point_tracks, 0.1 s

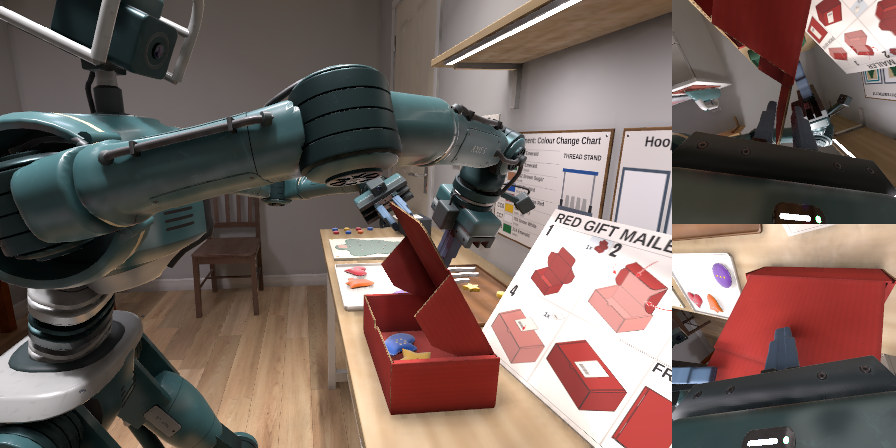R 180 63 645, -20 81 55, 26 59 -77, 0. L 122 -9 713, 24 46 -85, 85 -52 -4, 22. Base. Camera 398, -1 -98 -22
0: (469.2, 200.6, 0.579)
1: (438.5, 256.3, 0.653)
2: (444.1, 264.1, 0.637)
10: (378.3, 193.0, 0.815)
11: (409.7, 212.5, 0.712)
12: (390.4, 224.2, 0.714)
base: (0.000, 0.000, 0.000)

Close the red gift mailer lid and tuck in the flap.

0: (469.1, 200.6, 0.579)
1: (438.3, 256.3, 0.653)
2: (443.9, 264.1, 0.638)
10: (378.2, 192.9, 0.815)
11: (404.6, 215.5, 0.713)
12: (395.4, 221.1, 0.714)
